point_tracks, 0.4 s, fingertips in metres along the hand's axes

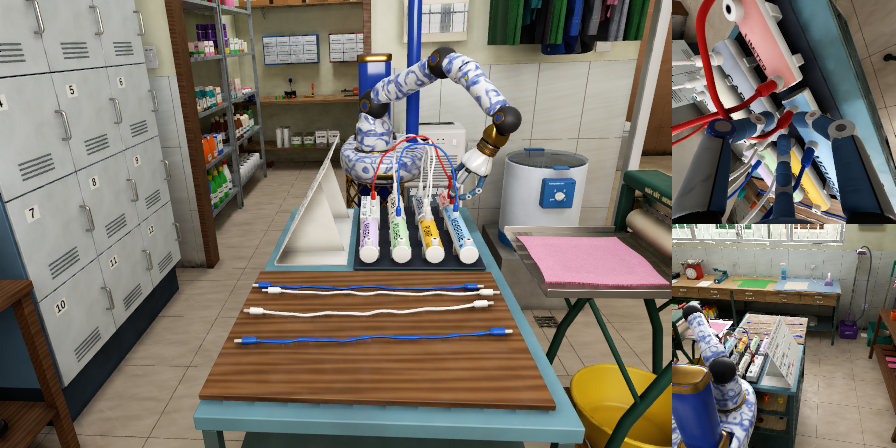R 359 -93 1368, -40 74 53, 31 66 -68, 25, tips 0 -21 146, 17 10 146, -18 10 147. Base. Camera 1345, -4 -93 -37
0: (478.1, 159.0, 1.304)
1: (451.6, 187.4, 1.383)
2: (459.0, 196.6, 1.352)
3 thumb: (0.000, -0.021, 0.146)
4 index: (0.017, 0.010, 0.146)
5 middle: (-0.018, 0.010, 0.147)
base: (0.000, 0.000, 0.000)

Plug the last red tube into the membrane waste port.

0: (478.4, 158.5, 1.303)
1: (451.5, 186.5, 1.384)
2: (459.6, 196.5, 1.350)
3 thumb: (0.000, -0.024, 0.147)
5 middle: (-0.018, 0.010, 0.146)
